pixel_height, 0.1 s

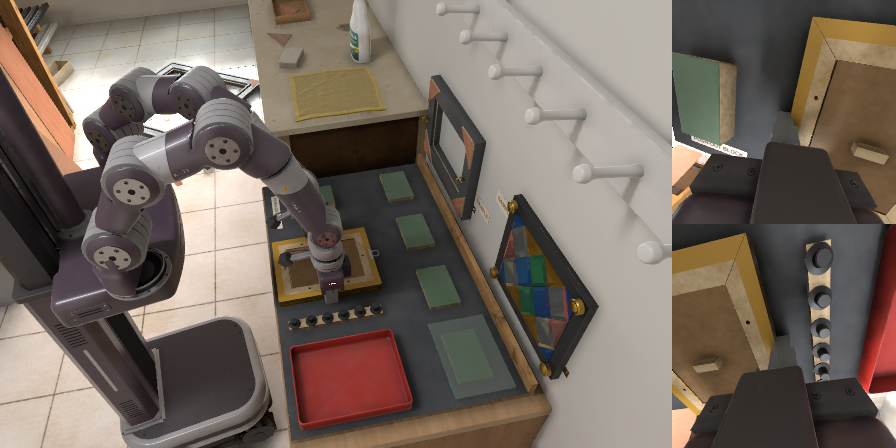R -56 890 658, 0 100 -1, 18 -1 -98, 0. L -92 888 855, 9 95 29, 17 27 -95, 0. Base. Camera 923, -4 71 71, 100 5 0

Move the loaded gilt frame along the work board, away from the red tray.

R330293039501499500500 L318232041498501500500 B500500500
